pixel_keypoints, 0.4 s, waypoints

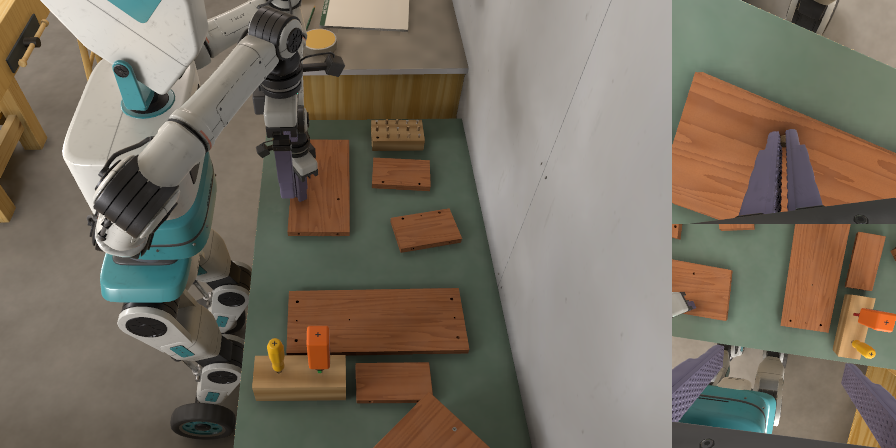R -83 -109 1011, 1 62 78, 1 78 -62, 128. L -94 -79 1524, 2 62 78, -51 -67 54, 6. Base. Camera 1180, -1 -62 -78

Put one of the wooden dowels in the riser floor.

R448328501455364501452453501 L461410505463454503466460506 B500500500
